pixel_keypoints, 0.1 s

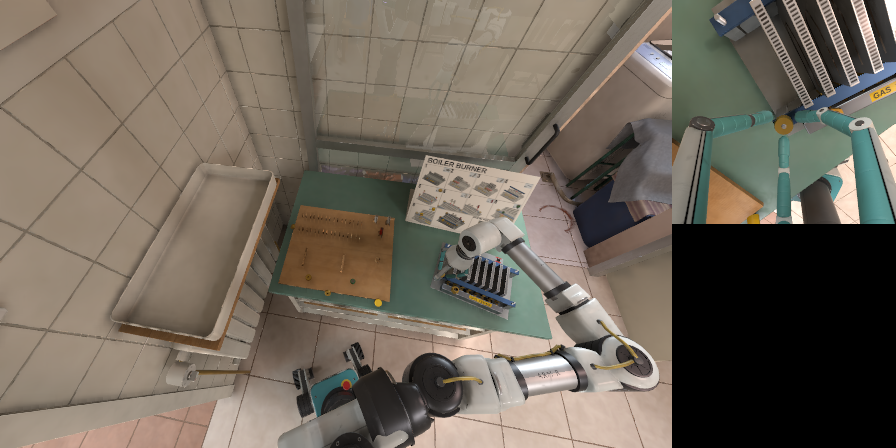R 403 188 960, 1 51 86, 11 86 -50, 32, tips 0 -23 200, 19 11 199, -19 11 199. Base. Camera 992, -1 -50 -86

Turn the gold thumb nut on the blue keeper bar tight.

R617555500602565497606580503t500506500i496498500m504498500
